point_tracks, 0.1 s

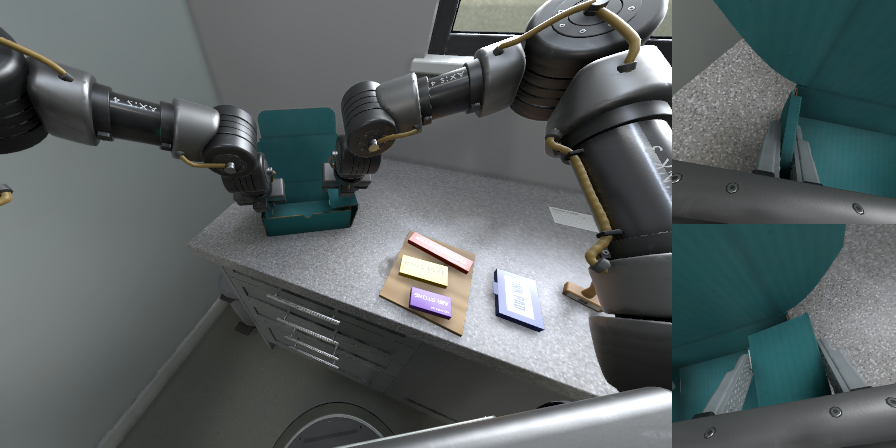R 8 -97 616, -15 15 98, 99 -2 15, 69. L -187 -58 622, -10 18 98, 99 -9 11, 9. Base. Head -8 44. Camera 425, 0 -72 -70
0: (346.5, 171.7, 0.499)
1: (321.7, 187.8, 0.609)
2: (353.6, 188.0, 0.623)
10: (257.1, 187.7, 0.505)
11: (273.0, 201.8, 0.624)
12: (262.4, 202.7, 0.620)
base: (0.000, 0.000, 0.000)
head: (-0.141, 0.770)

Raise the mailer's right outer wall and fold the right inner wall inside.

0: (346.9, 171.2, 0.501)
1: (323.6, 187.4, 0.611)
2: (351.9, 187.4, 0.624)
10: (258.0, 190.2, 0.508)
11: (273.3, 203.4, 0.627)
12: (264.5, 203.9, 0.625)
